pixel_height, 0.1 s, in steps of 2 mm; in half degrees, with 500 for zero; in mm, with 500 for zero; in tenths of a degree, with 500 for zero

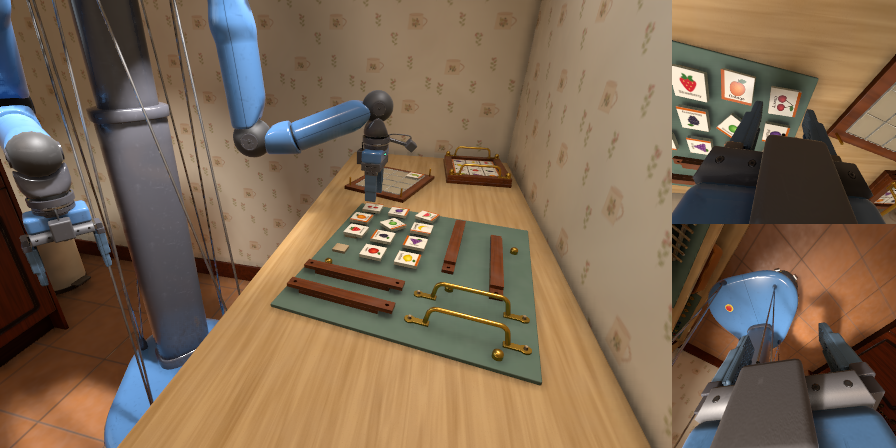R -500 397 606, 0 100 0, -77 0 -63, 94. L 104 369 935, 0 100 0, 34 0 94, 58. Base. Camera 1233, 0 44 90, 100 0 0

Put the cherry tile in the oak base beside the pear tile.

R075266418 L373193430500500500500 B500500500
